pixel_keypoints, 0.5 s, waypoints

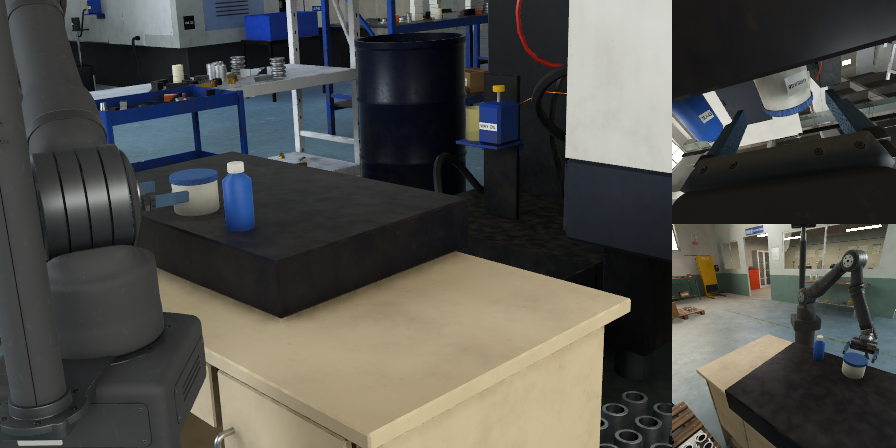R -324 -61 1624, 74 -16 65, -67 -18 72, 110. Camera 542, -5 -96 -29

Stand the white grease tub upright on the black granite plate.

R239434467318429468283414470
